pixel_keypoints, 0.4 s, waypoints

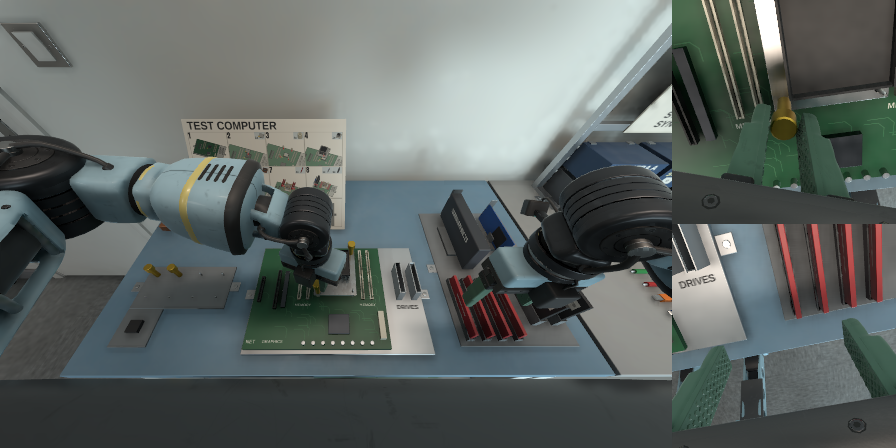R 271 124 375, 0 64 77, 100 -1 1, 84. L -41 127 482, 0 64 77, 93 29 -24, 21. Base. Head 0 50. Camera 525, 0 -64 -77

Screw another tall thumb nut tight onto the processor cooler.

R712554501 L476541500485588505475583495 B500500500 E500500
